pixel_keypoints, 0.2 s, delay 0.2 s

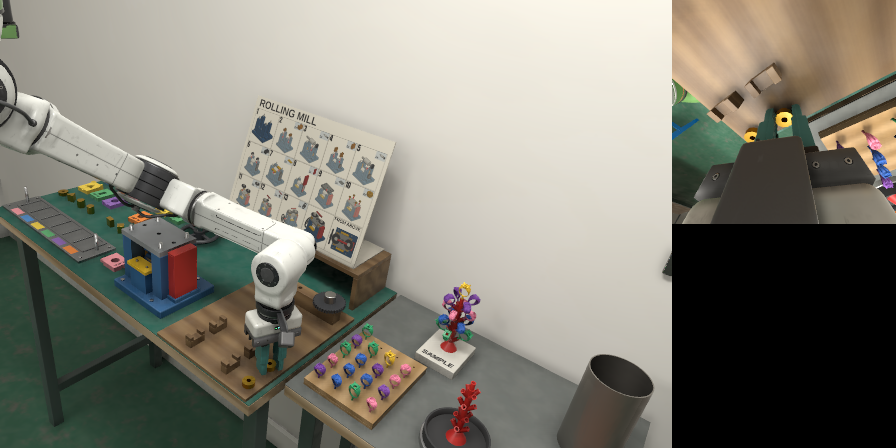R -128 270 1017, -12 88 46, 86 -13 49, 24. Base. Camera 741, 12 -88 -46

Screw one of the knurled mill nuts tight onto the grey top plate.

R420577497412657503422653492 B500500500
